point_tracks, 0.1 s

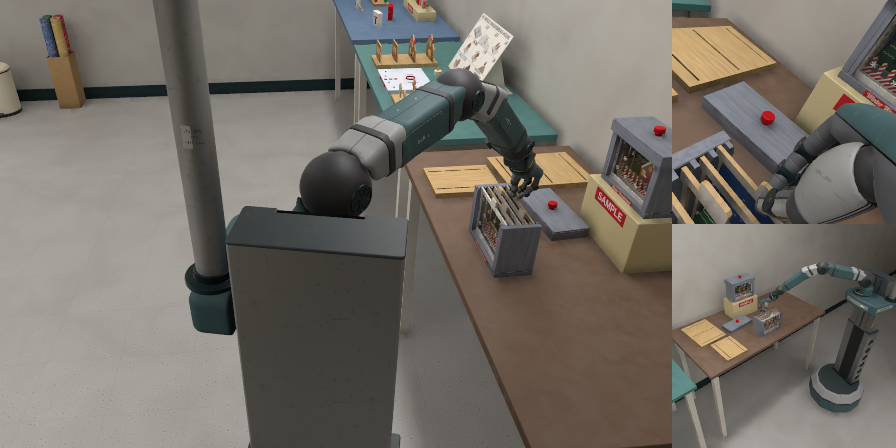R 493 -85 1608, -14 67 73, 90 -23 37, 0, tips 18 38 125, 19 53 123, 3 49 120. Base. Camera 974, 0 -84 -54
0: (533.3, 158.9, 1.520)
1: (513.5, 192.5, 1.604)
2: (519.3, 191.0, 1.611)
3: (0.018, 0.038, 0.125)
4: (0.019, 0.053, 0.123)
5: (0.003, 0.049, 0.120)
base: (0.000, 0.000, 0.000)

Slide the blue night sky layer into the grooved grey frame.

0: (533.4, 158.8, 1.519)
1: (513.4, 192.5, 1.603)
2: (519.7, 190.9, 1.611)
3: (0.018, 0.035, 0.125)
4: (0.019, 0.056, 0.123)
5: (0.002, 0.051, 0.119)
